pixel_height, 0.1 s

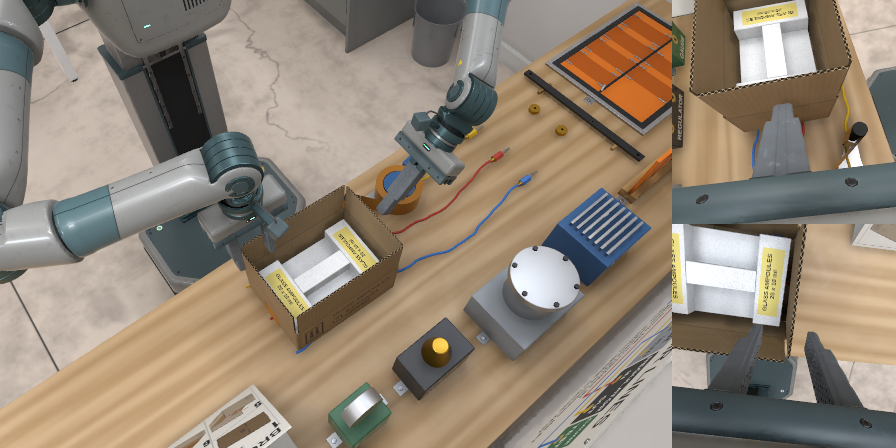R -129 835 422, 0 100 0, -81 0 -58, 50. L 112 886 552, -52 77 -38, -58 0 81, 0. Base. Camera 1053, 1 87 50, 100 -2 0

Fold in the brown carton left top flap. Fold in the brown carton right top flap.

R255256204 L383207167500499500501 B500500500
